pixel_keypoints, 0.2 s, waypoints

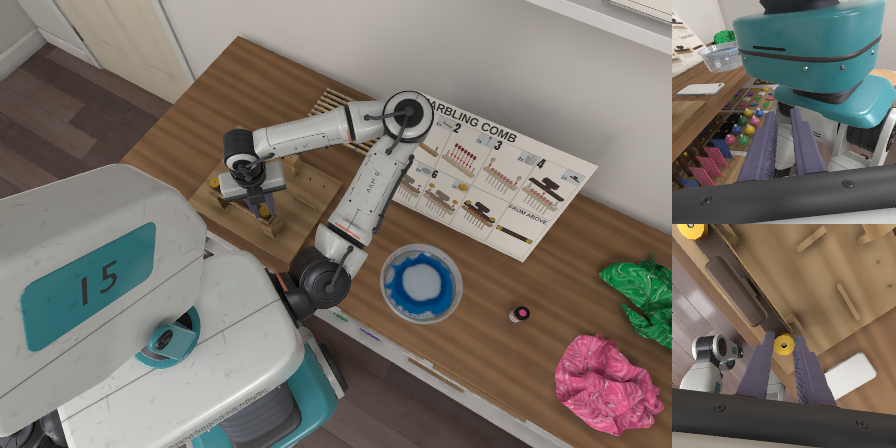R -173 -33 957, 0 39 92, 97 -23 10, 24. L -429 200 892, 93 34 13, -27 88 -38, 17. Base. Camera 993, 0 -39 -92

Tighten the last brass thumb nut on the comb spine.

R419443501424477504432479498 L256606500306643500314619500 B500500500
